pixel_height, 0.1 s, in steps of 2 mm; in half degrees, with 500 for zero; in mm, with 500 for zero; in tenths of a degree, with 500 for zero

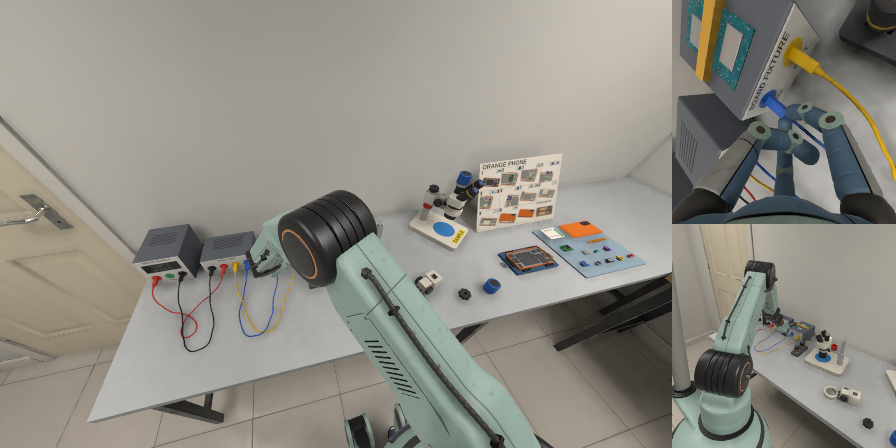R -221 685 492, -12 82 56, 17 57 -80, 16, tips 0 28 102, 9 6 146, -8 6 145. Base. Camera 1498, 0 70 71, 100 0 0

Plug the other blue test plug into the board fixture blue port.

R275261407500500500497t500500500i485497492m517493489
